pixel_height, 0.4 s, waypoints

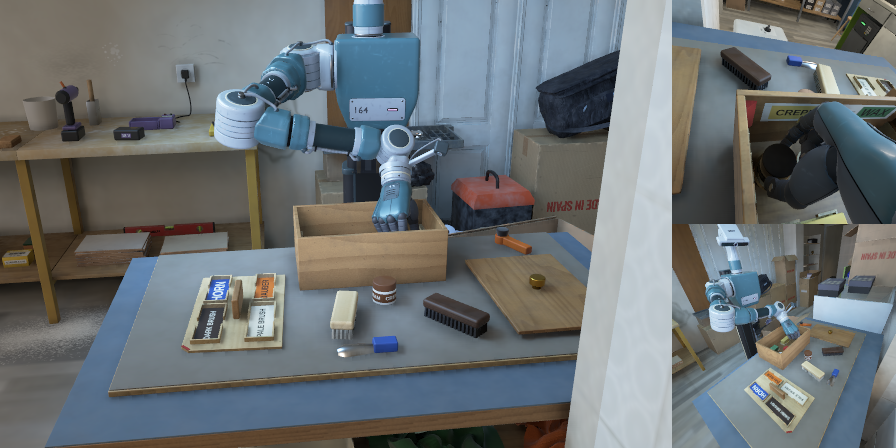R 142 500 1133, 29 94 -18, -41 -5 -91, 23, tips 16 20 124, 15 71 125, 7 45 62, -10 43 56, -22 41 51. Base. Camera 557, -1 36 93, 100 2 0

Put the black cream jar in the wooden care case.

R412251053500500500485t500518496i502482495m500500500r500500500l501499501
